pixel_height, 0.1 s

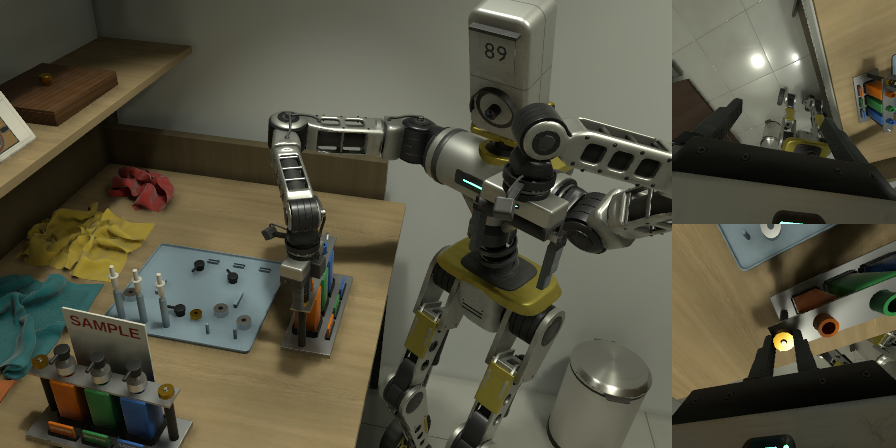R -41 831 971, 0 100 0, 37 0 93, 25. L 276 534 724, 0 100 0, -67 0 74, 110. Base. Camera 977, 2 55 83, 100 -4 0

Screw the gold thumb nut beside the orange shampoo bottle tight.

R301298145500516500492 L508259443 B500500500
